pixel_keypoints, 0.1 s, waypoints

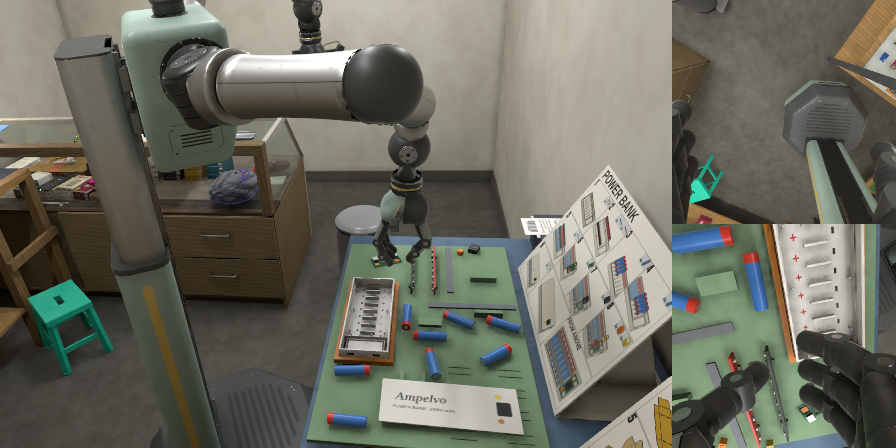R 132 61 1081, 0 86 51, -97 -13 21, 21, tips 0 -20 145, 23 18 146, 0 18 146, -23 18 146. L -58 -363 1499, 7 86 50, 34 45 -83, 126, tips 0 76 145, 23 -74 147, 0 -74 147, -23 -74 147. Base. Camera 735, -7 -86 -50

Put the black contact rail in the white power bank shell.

R574472542578547541561544539t500501500i500501500m500501500r500501500 L475243500487318499471298500 B500500500
